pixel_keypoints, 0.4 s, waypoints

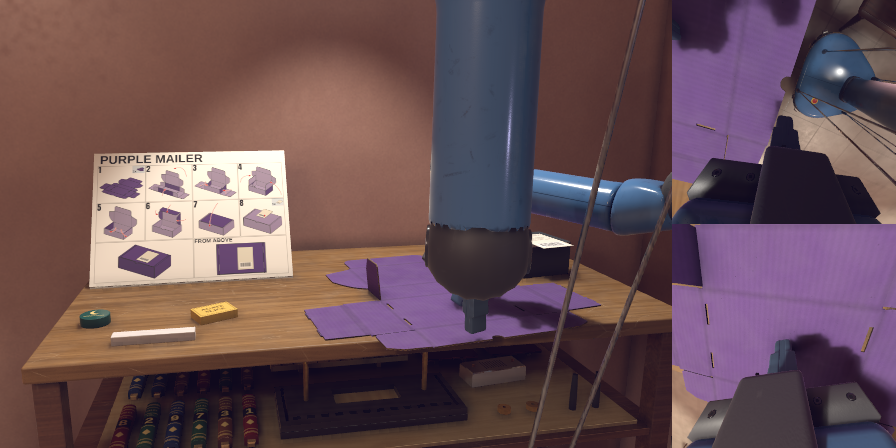R 233 138 1094, -27 93 26, 81 7 58, 0. L 218 155 911, 6 96 27, 42 22 -88, 0. Base. Camera 380, 0 -98 -21

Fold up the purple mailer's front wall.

R642532502618620502625620502 L648552509651665502642656508 B500500500
